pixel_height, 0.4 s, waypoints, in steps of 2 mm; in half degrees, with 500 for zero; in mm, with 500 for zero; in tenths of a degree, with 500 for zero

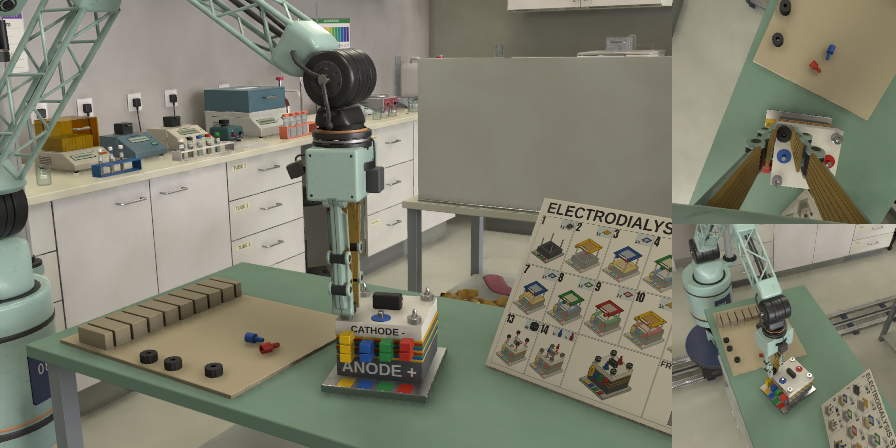R 5 403 1187, 0 100 0, 30 0 96, 27. Base. Camera 1397, -1 23 97, 100 3 0

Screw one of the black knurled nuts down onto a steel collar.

R345297495500496500510 B500500500
